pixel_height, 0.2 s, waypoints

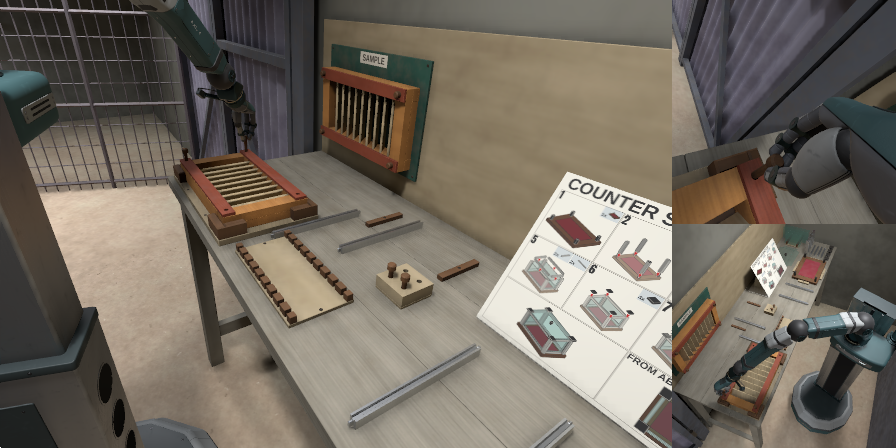R -282 378 1233, -2 100 3, 39 -2 92, 8, tips 15 35 124, 24 60 125, 7 56 125. Base. Camera 482, 2 49 87, 100 -3 0

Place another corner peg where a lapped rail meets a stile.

R245137099500500500492t501518494i498487495m500494497 B500500500
